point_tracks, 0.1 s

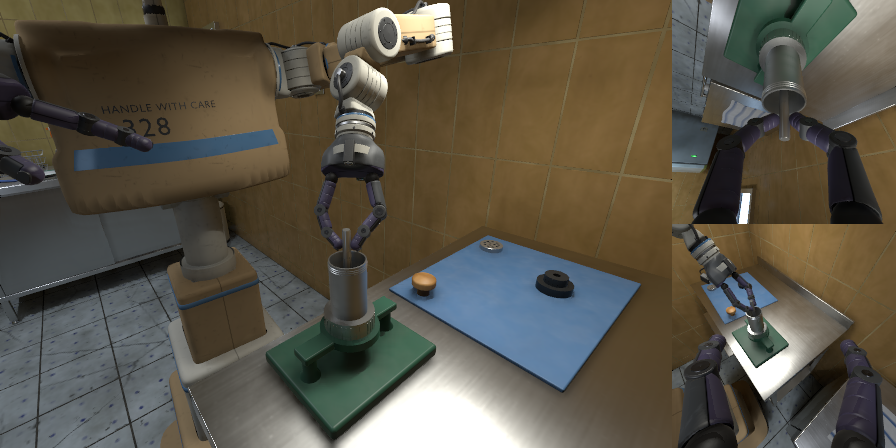R -231 -67 305, 89 43 16, -2 37 -93, 126, tips 0 -74 146, 0 74 147. L 15 22 454, -8 99 -15, 97 5 -23, 10, tips 0 14 146, 0 -12 147. Base. Camera 414, -4 -92 -38
0: (-44.1, 89.3, 0.286)
1: (137.0, 141.4, 0.373)
2: (20.9, 168.8, 0.237)
3: (0.000, -0.074, 0.146)
4: (0.000, 0.074, 0.147)
10: (352.1, 157.5, 0.472)
11: (356.2, 239.2, 0.451)
12: (335.7, 238.0, 0.457)
13: (0.000, 0.014, 0.146)
14: (0.000, -0.012, 0.147)
base: (0.000, 0.000, 0.000)

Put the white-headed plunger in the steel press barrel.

0: (-43.8, 89.1, 0.286)
1: (137.2, 141.4, 0.373)
2: (21.1, 168.6, 0.238)
10: (352.1, 156.2, 0.472)
11: (362.1, 238.2, 0.449)
12: (330.1, 236.3, 0.459)
13: (0.000, 0.024, 0.145)
14: (0.000, -0.023, 0.146)
